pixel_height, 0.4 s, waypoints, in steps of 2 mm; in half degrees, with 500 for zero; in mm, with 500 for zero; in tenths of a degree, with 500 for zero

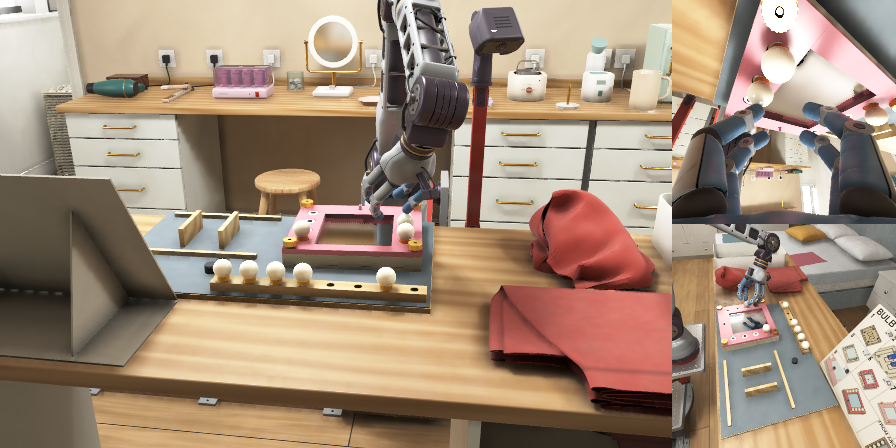R 91 404 1115, -25 83 50, -90 0 -44, 42, tips 18 -29 146, 18 29 146, -18 26 146, -18 -26 146. Base. Camera 1314, -1 37 93, 100 2 0

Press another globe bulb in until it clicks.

R388209448500500501487t501501500i500500500m500501500r500500500 B500500500
